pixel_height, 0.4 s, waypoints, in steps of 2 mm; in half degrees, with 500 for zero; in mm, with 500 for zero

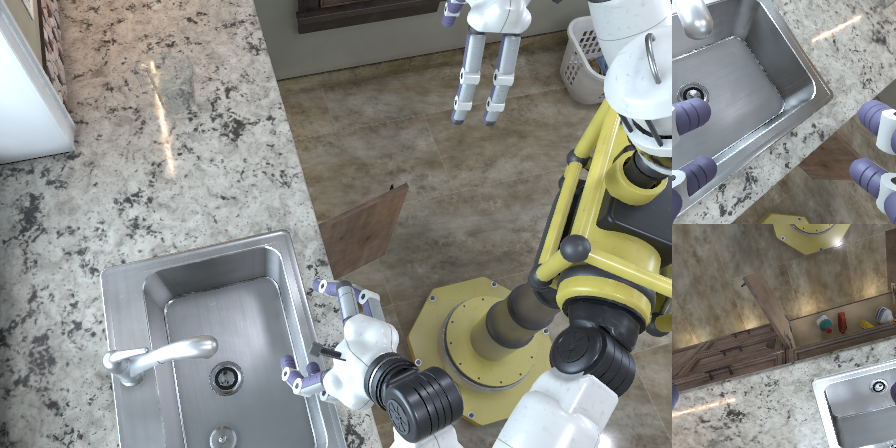R 312 863 759, 0 100 0, 0 0 -100, 202, tips 29 -117 235, 29 116 235, -29 116 235, -29 -116 235. L 37 1102 303, -42 74 52, 36 -39 85, 130, tips 29 78 235, 29 -77 235, -29 -77 235, -29 77 235. Camera 2199, 6 90 43, 100 -7 0

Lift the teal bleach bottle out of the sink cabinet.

R469063668500500500500t500500500i500500500m500500500r500500500 L307274529490523521501t500500500i500500500m500500500r500500500
